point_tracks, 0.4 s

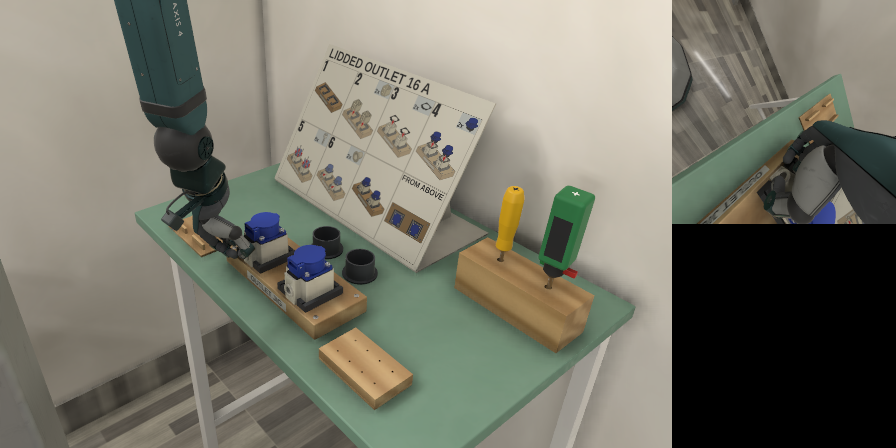R -149 54 958, 61 70 36, -55 5 83, 12, tips 18 27 107, 18 66 108, 7 43 73. Base. Camera 608, 1 -84 -54
0: (190.7, 203.1, 0.915)
1: (247.1, 256.3, 0.945)
2: (238.7, 256.4, 0.971)
3: (0.018, 0.027, 0.107)
4: (0.018, 0.066, 0.108)
5: (0.007, 0.043, 0.073)
base: (0.000, 0.000, 0.000)

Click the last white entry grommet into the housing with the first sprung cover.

0: (187.2, 206.9, 0.910)
1: (245.7, 256.5, 0.948)
2: (239.6, 255.7, 0.969)
3: (0.018, 0.032, 0.107)
4: (0.018, 0.061, 0.108)
5: (0.007, 0.043, 0.074)
